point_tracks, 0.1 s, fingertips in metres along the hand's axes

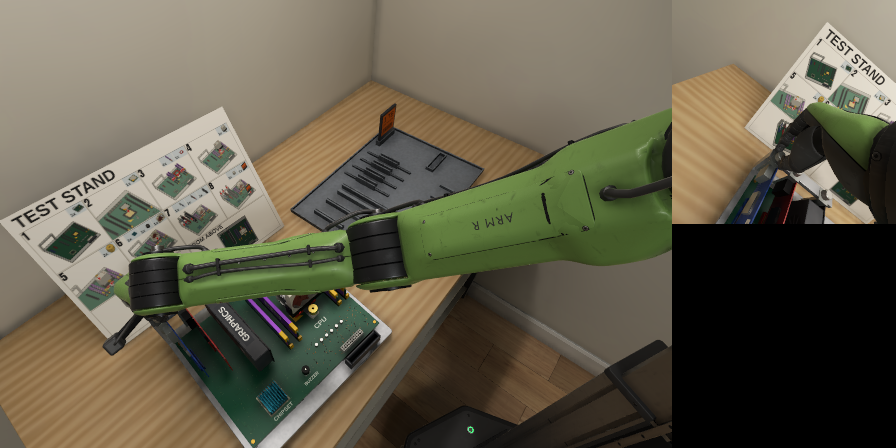R -313 158 669, 0 63 78, -80 -47 38, 0, tips 8 36 125, 21 55 126, 6 45 70, -10 41 63. Base. Camera 730, 0 -63 -78
0: (123.9, 278.5, 0.575)
1: (157.1, 317.7, 0.665)
2: (149.8, 311.2, 0.672)
3 thumb: (0.008, 0.036, 0.125)
4 index: (0.021, 0.055, 0.126)
5 middle: (0.006, 0.045, 0.070)
6 ring: (-0.010, 0.041, 0.063)
base: (0.000, 0.000, 0.000)

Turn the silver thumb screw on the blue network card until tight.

0: (124.0, 278.4, 0.575)
1: (157.1, 317.7, 0.665)
2: (149.9, 311.3, 0.672)
3 thumb: (0.019, 0.048, 0.121)
4 index: (0.019, 0.045, 0.122)
5 middle: (0.006, 0.045, 0.069)
